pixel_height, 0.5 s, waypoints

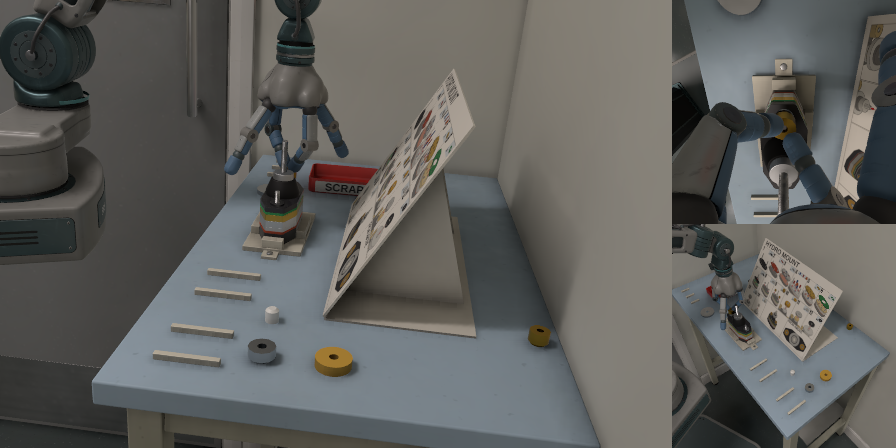R -52 323 1074, 0 100 0, 62 0 -78, 7, tips 0 -14 155, 111 0 149, 0 12 155, -109 0 150. Base. Camera 430, 3 37 93, 100 -7 0

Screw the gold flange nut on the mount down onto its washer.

R289160108501512500512t500494502i512500491m500508502r487500490 B500500500
